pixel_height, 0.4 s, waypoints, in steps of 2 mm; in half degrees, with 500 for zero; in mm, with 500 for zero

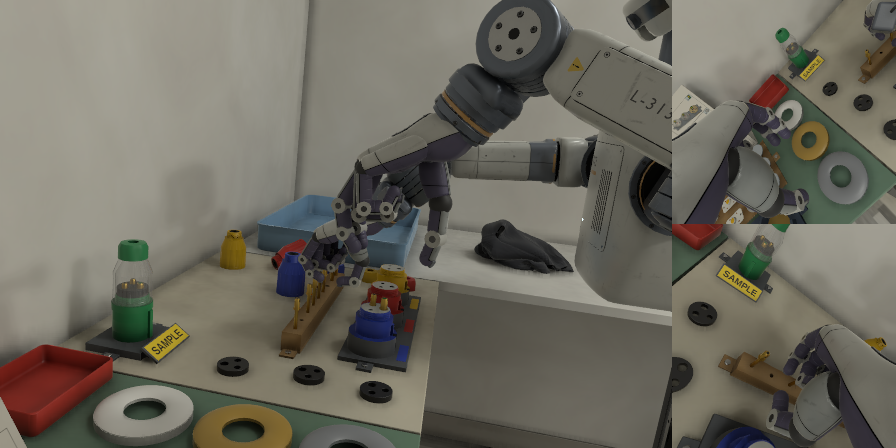R 17 286 846, -5 100 1, -95 -5 30, 9, tips 17 29 106, 18 64 108, 7 43 74, -10 40 66, -22 40 59. L 70 137 549, 0 100 0, 90 0 -44, 60, tips 15 -9 125, 24 -84 126, 6 -84 126, -10 -40 66, -22 -39 59. Camera 1171, 2 21 98, 100 -9 0

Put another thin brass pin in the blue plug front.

R297294434500529500501t500500500i500500500m500500500r500500499l501499501 L391244517499499500499t500500500i500500500m500500500r500500500l500500500
